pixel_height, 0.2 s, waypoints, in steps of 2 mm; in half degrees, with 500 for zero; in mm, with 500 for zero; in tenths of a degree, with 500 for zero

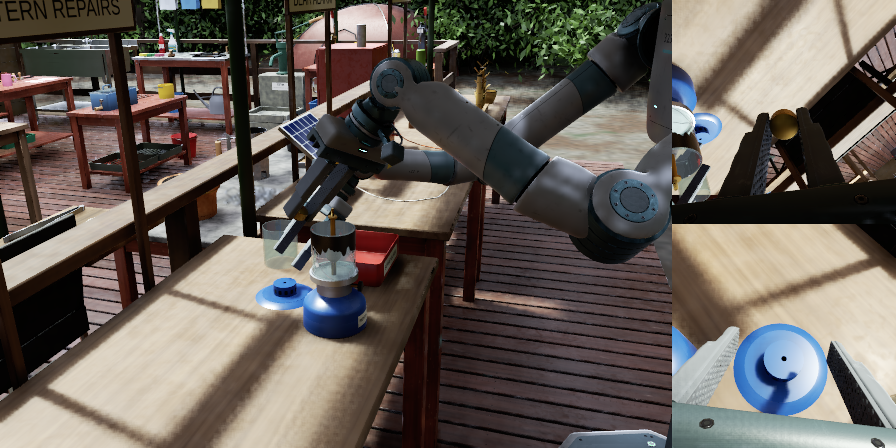R -114 542 1253, -61 73 -31, -45 -1 89, 91. L -63 325 933, -59 79 19, -71 -39 -59, 27. Base. Camera 1442, -1 35 94, 100 2 0

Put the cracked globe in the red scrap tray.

R291229481499501500509 L300209558500500500474 B500500500
